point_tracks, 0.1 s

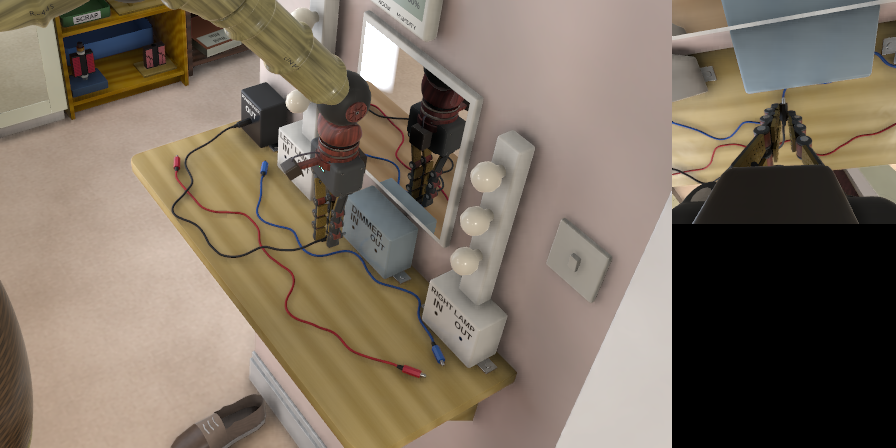R -11 15 1466, -8 73 68, 48 63 -61, 11. Base. Camera 1990, 8 -73 -68
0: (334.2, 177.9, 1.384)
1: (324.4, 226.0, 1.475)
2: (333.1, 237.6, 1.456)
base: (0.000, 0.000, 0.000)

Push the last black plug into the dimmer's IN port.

0: (336.8, 177.2, 1.387)
1: (328.5, 227.1, 1.475)
2: (335.0, 234.2, 1.464)
